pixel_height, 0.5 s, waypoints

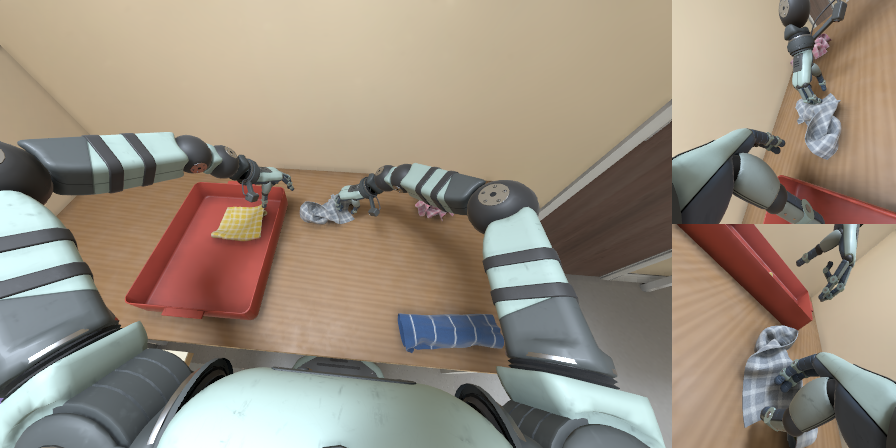R 37 597 473, -5 100 2, -92 -5 38, 29, tips 12 19 104, 20 60 105, 5 60 106, -8 34 55. L -174 501 450, 0 100 -1, -68 0 -73, 81, tips 12 10 103, 20 -89 104, 6 -88 105, -9 -33 56. Base. Head 5 55. Camera 638, 0 82 57, 100 0 0

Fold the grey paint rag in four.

R345211028500500500500t500500500i500500500m500500500r500500500 L277195137500500500499t500500500i500501500m500500500r500500499 B500500500
